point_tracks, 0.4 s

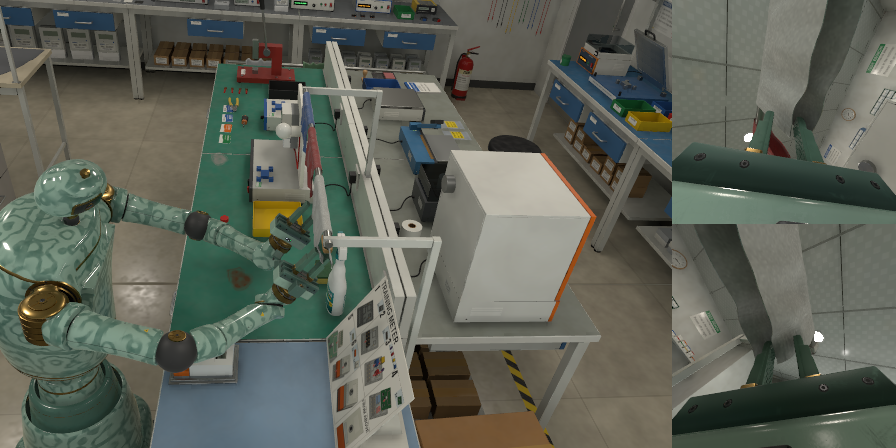R -40 80 1389, 64 -65 -40, -76 -46 -47, 27. L -68 -40 1557, 64 -65 -40, 76 47 45, 29. Base. Camera 2107, 9 -81 -58
0: (289.2, 285.0, 1.436)
1: (326.2, 259.4, 1.400)
2: (311.4, 251.1, 1.377)
10: (284.2, 236.4, 1.605)
11: (317.3, 212.8, 1.568)
12: (303.5, 204.2, 1.546)
base: (0.000, 0.000, 0.000)

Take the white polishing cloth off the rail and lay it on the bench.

0: (290.6, 283.5, 1.434)
1: (327.7, 257.8, 1.397)
2: (312.9, 249.5, 1.375)
10: (285.3, 235.1, 1.603)
11: (318.6, 211.4, 1.566)
12: (304.8, 202.8, 1.544)
